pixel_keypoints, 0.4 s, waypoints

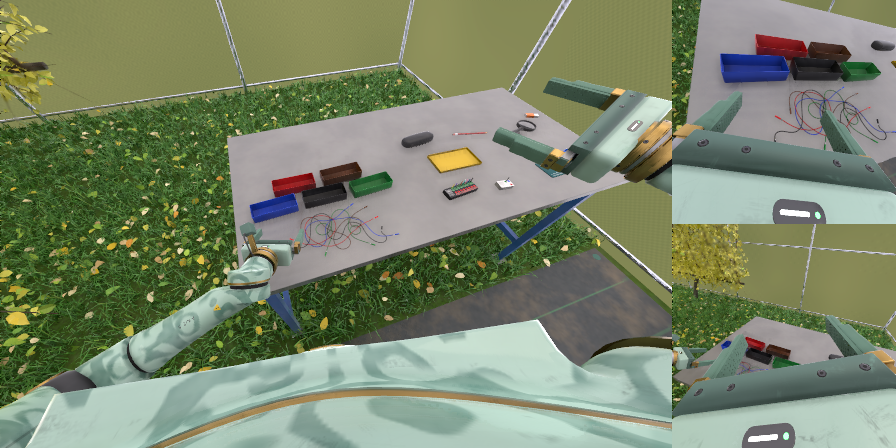R 293 -169 338, -62 -61 51, 74 -67 9, 110. L -157 27 628, 7 -44 90, 100 0 -7, 110. Camera 1491, 0 -57 -82

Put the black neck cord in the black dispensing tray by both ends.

R793382500 L434567493469532508423532495
